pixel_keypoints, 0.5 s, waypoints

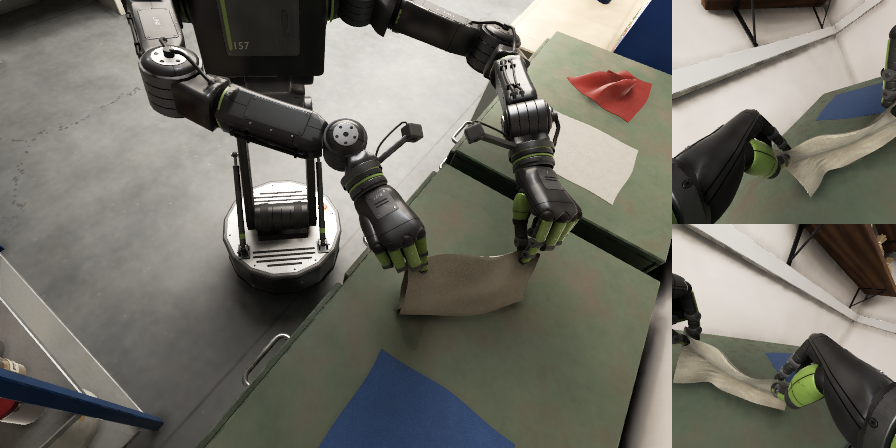R 129 68 537, 42 81 42, 20 37 -91, 1, tips 16 28 124, 18 43 123, 6 45 63, -10 43 56, -22 42 51. L 296 49 564, -13 93 35, -19 -37 91, 0, tips 9 -41 123, 17 -51 125, 6 -45 63, -10 -43 56, -22 -42 51. Camera 683, 6 -56 -83

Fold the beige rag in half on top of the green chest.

R566480417594585410600592415t500509498i501495498m500500500r500500500l501500500 L733445424703561418713569414t508482493i504519491m500500501r500500500l500500500
